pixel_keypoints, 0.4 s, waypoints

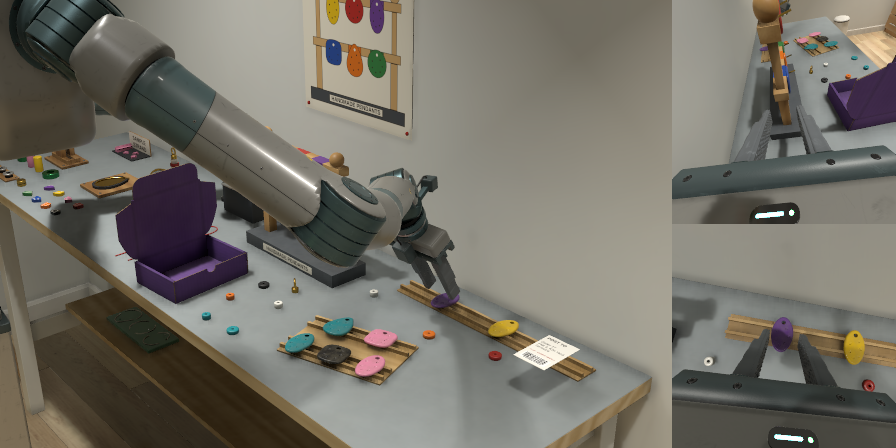R 196 115 1669, 39 65 65, 67 29 -68, 48. L -186 -96 1989, 57 71 -41, -76 27 -59, 42. Base. Camera 826, -2 -92 -40

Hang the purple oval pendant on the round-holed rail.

R587546516595596515621614515 L389380500 B500500500
